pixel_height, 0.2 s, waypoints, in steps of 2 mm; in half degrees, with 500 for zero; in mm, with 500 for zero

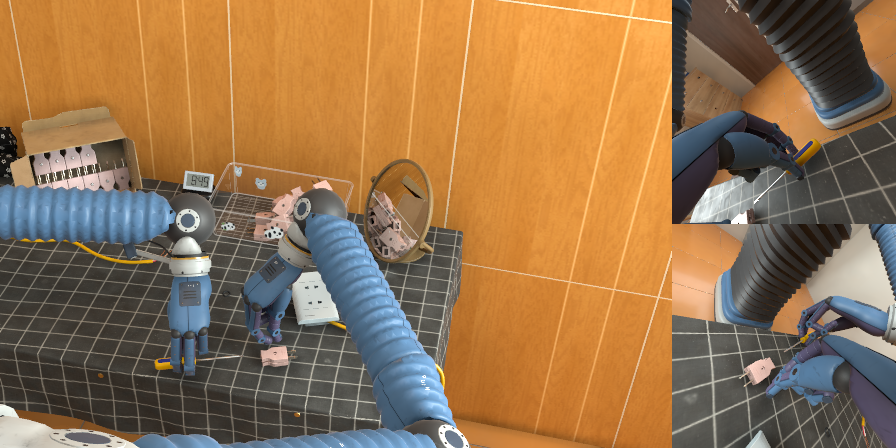R -66 1302 1279, 1 100 1, -85 2 -52, 0, tips 16 36 144, 15 52 143, 6 35 76, -9 33 64. L -206 1295 1215, -1 100 0, -11 0 99, 11, tips 15 -28 145, 25 -55 143, 7 -52 143, -9 -36 58. Camera 1936, 2 64 77, 100 -3 0

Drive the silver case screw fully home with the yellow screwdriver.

R272330323500500500500t499505499i501494498m500500497r500500500 L185358321500500500490t504474497i496516493m499510494r500501500
